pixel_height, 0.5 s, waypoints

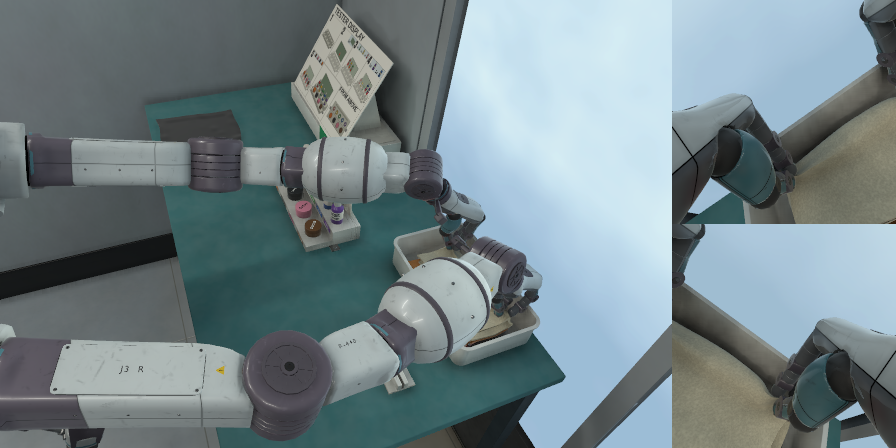R 406 895 656, 1 100 0, 90 0 44, 2, tips 20 44 153, 30 63 155, 6 69 151. L 328 892 843, 0 100 0, -96 0 -29, 0, tips 22 -46 152, 30 -58 153, 6 -58 153. Base. Camera 968, 3 70 71, 100 -4 0

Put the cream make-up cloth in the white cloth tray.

R502305077500500500523t501492501i500517500m500511504 L453241081500500500523t500510502i500478502m500478502 B500500500
